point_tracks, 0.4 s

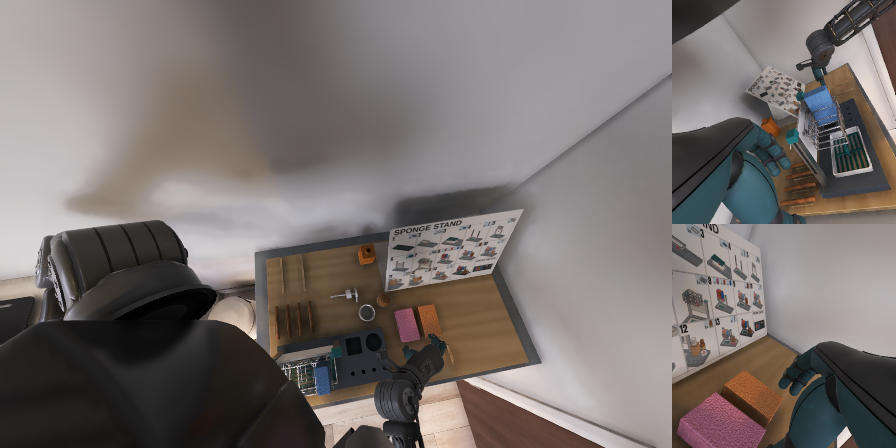R 253 364 677, 15 16 98, 92 -38 -8, 67, tips 15 6 125, 24 87 126, 6 88 125, -10 41 66. L -300 405 525, 18 28 94, -82 58 -2, 52, tips 15 -13 125, 23 -81 126, 7 -80 125, -10 -40 66. Base. Camera 887, 0 -39 -92
0: (428.8, 360.9, 0.560)
1: (405.1, 348.2, 0.680)
2: (432.4, 338.5, 0.673)
3: (0.015, 0.006, 0.125)
4: (0.024, 0.087, 0.126)
5: (0.006, 0.088, 0.125)
6: (-0.010, 0.041, 0.066)
10: (160.0, 424.6, 0.412)
11: (194.2, 404.8, 0.524)
12: (219.6, 386.6, 0.526)
13: (0.015, -0.013, 0.125)
14: (0.023, -0.081, 0.126)
15: (0.007, -0.080, 0.125)
16: (-0.010, -0.040, 0.066)
base: (0.000, 0.000, 0.000)

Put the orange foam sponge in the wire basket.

0: (461.0, 373.3, 0.595)
1: (424.6, 345.8, 0.713)
2: (450.9, 340.9, 0.716)
3: (0.015, 0.006, 0.124)
6: (-0.010, 0.040, 0.066)
10: (159.9, 424.7, 0.412)
11: (194.1, 404.9, 0.524)
12: (219.6, 386.6, 0.526)
